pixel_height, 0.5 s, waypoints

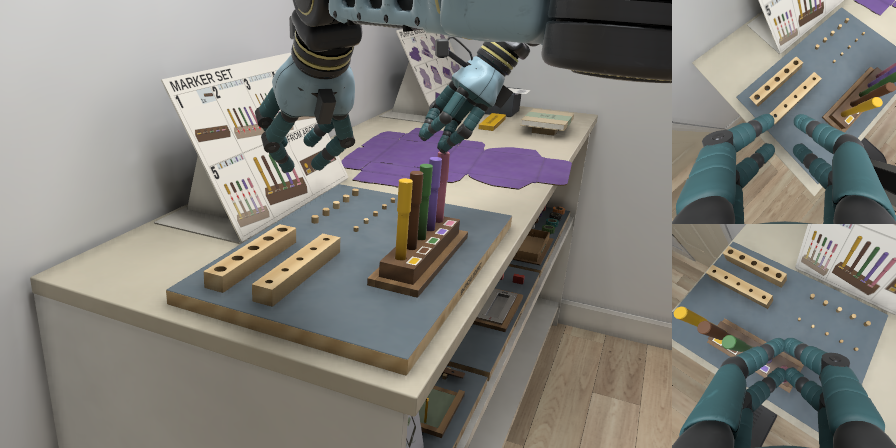R 165 255 1015, -55 83 -3, -6 -1 100, 0, tips 19 -5 132, 19 7 132, -19 8 131, -19 -5 131. L -37 207 750, -17 84 52, 95 0 32, 19, tips 19 18 131, 19 -18 131, -19 -18 131, -19 18 131. Base. Camera 456, 1 37 93, 100 -3 0

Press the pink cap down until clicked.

R435129211499499499524t500482500i500517499m500514501r500483501 L297149249500500500499i500500500m500500500r500500500 B500500500
